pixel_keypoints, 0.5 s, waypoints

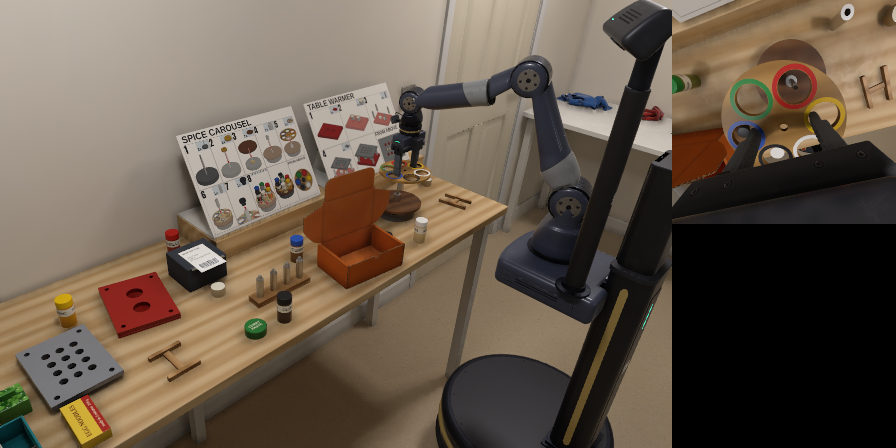R 221 -176 1733, -4 86 51, 71 -34 62, 71. Base. Camera 902, 5 -86 -50

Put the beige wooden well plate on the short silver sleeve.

R567363532555419533571409528 B500500500
